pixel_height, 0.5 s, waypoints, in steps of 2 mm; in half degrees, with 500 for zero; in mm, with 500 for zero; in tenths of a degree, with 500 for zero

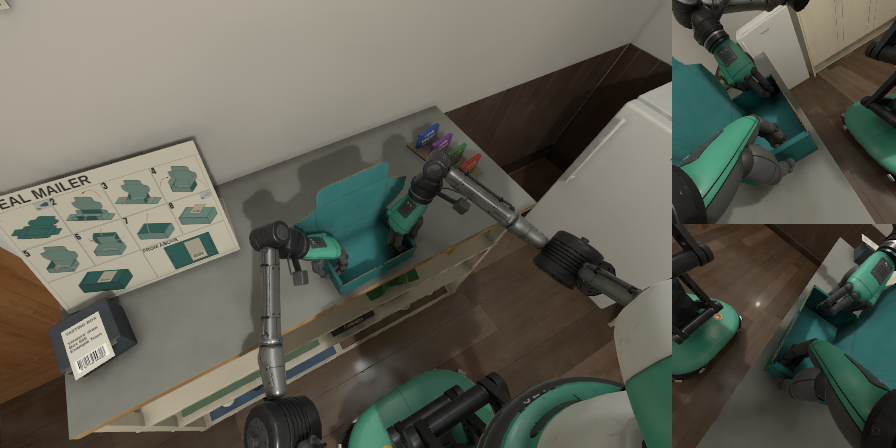R 194 735 417, 29 96 1, -83 26 -50, 14, tips 16 48 123, 24 77 125, 6 77 124, -9 41 50, -22 42 51. L -13 738 323, 8 99 -15, -89 0 -46, 12, tips 17 -38 124, 22 -66 124, 6 -65 124, -11 -45 57, -22 -42 51. Base. Camera 1578, 0 85 53, 100 0 0

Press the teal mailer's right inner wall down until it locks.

R410240416498501496543t499467501i500509500m500510501r499501522l501498507 L328273416498499499569t498539501i501464501m500466501r501506511l501502507 B500500500
